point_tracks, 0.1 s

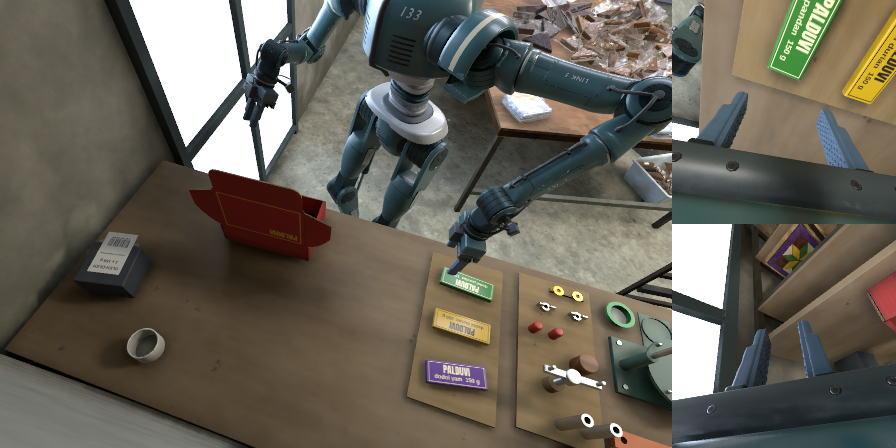R -265 -322 1096, -44 73 53, 60 68 -43, 30. L 293 83 890, -16 58 80, -19 78 -60, 72. Base. Camera 878, 6 -56 -83
0: (262.4, 82.7, 1.033)
1: (245.4, 114.5, 1.107)
2: (253.4, 123.4, 1.085)
10: (474.7, 229.0, 0.794)
11: (451.9, 271.7, 0.862)
12: (451.6, 241.0, 0.917)
base: (0.000, 0.000, 0.000)

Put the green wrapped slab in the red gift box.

0: (262.4, 82.7, 1.033)
1: (245.4, 114.5, 1.107)
2: (253.4, 123.5, 1.085)
10: (499.7, 241.7, 0.782)
11: (475.0, 282.6, 0.855)
12: (479.1, 251.8, 0.907)
